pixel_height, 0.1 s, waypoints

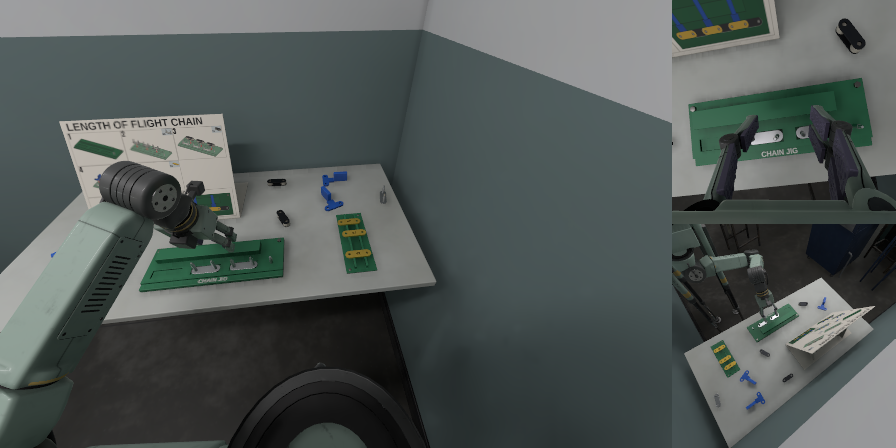R -288 435 379, -5 91 41, 100 7 -1, 65. Base. Camera 530, 0 71 71, 100 0 0

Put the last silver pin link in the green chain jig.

R253222101492533511500 B500499500
